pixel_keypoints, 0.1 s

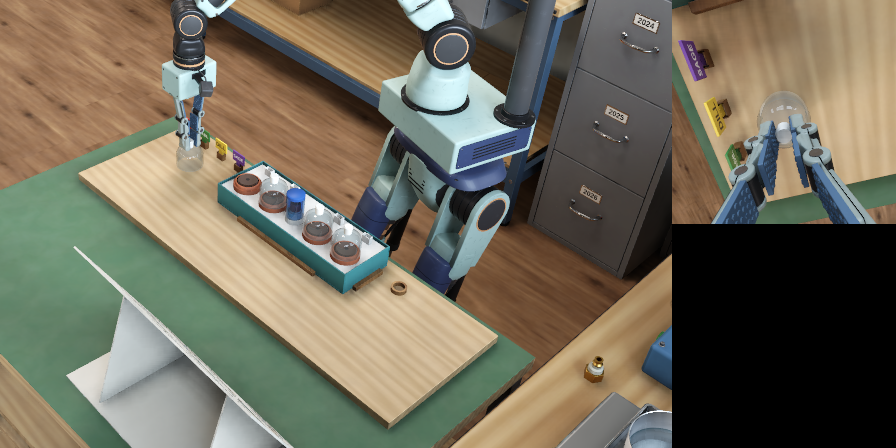R -308 -181 1993, -9 77 63, -69 40 -60, 14. Base. Camera 1230, 9 -77 -63

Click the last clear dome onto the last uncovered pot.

R354295499357366497351371501 B500500500
